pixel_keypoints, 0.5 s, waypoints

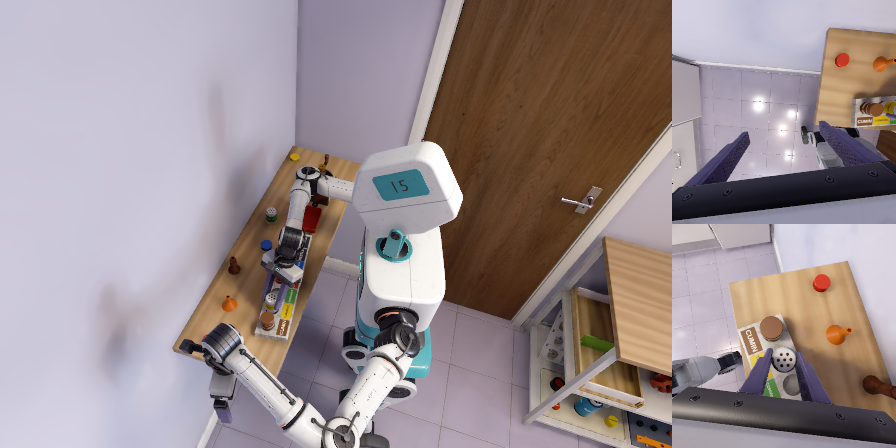R -207 248 1426, -29 80 52, -78 -52 36, 41. L -251 403 1079, -9 65 76, 7 -75 65, 128. Base. Camera 1335, 9 -65 -76

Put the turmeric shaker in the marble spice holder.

R444575506441622507430609504 L392716500
